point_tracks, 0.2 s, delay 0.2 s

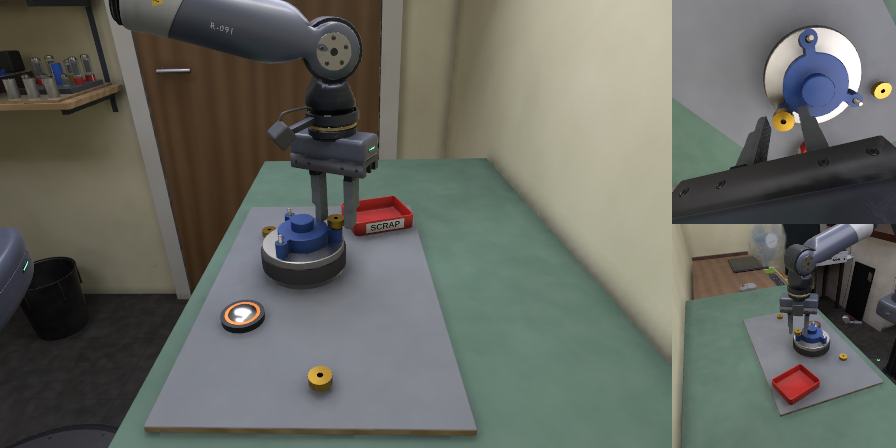R 0 -12 608, 3 89 46, -87 -20 44, 36. Camera 365, -3 -89 -46
0: (331.8, 132.7, 0.552)
1: (352.3, 218.3, 0.595)
2: (318.2, 211.0, 0.620)

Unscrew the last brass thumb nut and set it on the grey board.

0: (331.8, 133.1, 0.552)
1: (338.8, 223.8, 0.582)
2: (331.1, 206.8, 0.632)
